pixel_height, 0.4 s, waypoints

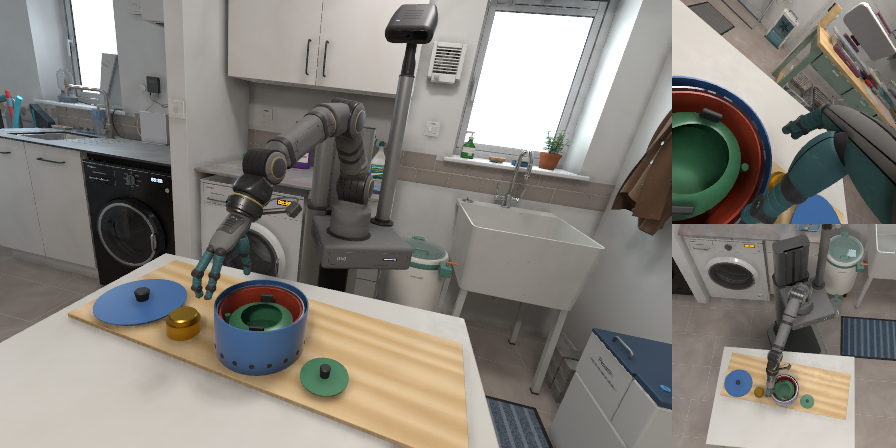R -154 295 492, 0 100 -2, -44 -2 -90, 81, tips 13 -11 102, 18 86 105, 3 90 104. Camera 422, 4 33 94, 99 -12 0

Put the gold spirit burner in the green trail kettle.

R180275123502552499500t500501501i500504499m500500501
